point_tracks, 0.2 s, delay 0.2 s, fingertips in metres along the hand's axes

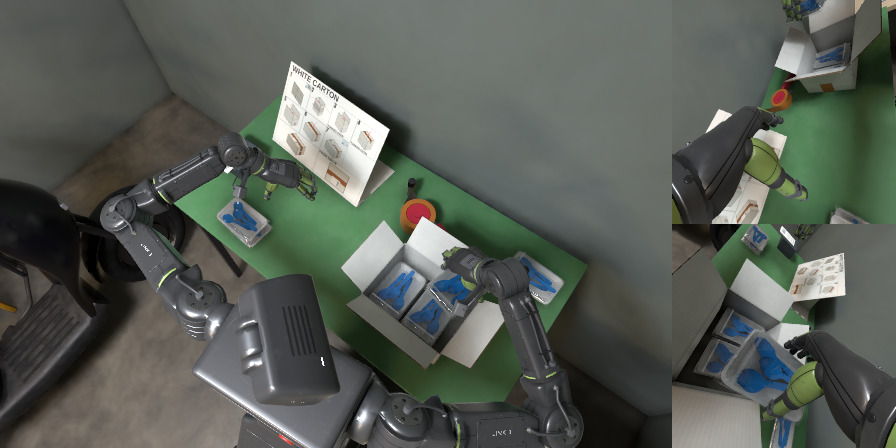R 300 136 1084, 24 46 85, -57 -64 51, 96, tips 14 -12 123, 21 104 125, 4 100 125, -13 100 121, -27 93 108. L -124 -74 1226, 6 46 89, -100 3 6, 96, tips 15 15 122, 21 -106 124, 4 -109 124, -13 -110 120, -28 -107 101. Base. Camera 1311, -7 -46 -89
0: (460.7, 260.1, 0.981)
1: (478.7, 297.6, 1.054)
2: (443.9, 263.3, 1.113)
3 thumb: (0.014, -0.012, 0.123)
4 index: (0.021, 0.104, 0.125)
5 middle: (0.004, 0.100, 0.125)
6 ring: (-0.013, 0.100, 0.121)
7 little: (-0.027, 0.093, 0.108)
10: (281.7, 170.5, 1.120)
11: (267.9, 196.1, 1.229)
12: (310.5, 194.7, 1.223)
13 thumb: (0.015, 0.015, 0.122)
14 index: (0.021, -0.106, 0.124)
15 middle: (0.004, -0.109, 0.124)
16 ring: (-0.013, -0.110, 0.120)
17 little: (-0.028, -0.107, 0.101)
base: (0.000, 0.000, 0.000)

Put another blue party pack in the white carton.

0: (439.3, 278.0, 1.024)
1: (459.2, 306.4, 1.104)
2: (423.6, 282.9, 1.151)
3 thumb: (0.013, 0.002, 0.126)
4 index: (0.021, 0.101, 0.126)
5 middle: (0.004, 0.096, 0.125)
6 ring: (-0.013, 0.098, 0.121)
7 little: (-0.027, 0.095, 0.106)
10: (281.6, 170.3, 1.120)
11: (267.8, 196.0, 1.229)
12: (310.5, 194.6, 1.223)
14 index: (0.021, -0.109, 0.123)
15 middle: (0.004, -0.109, 0.123)
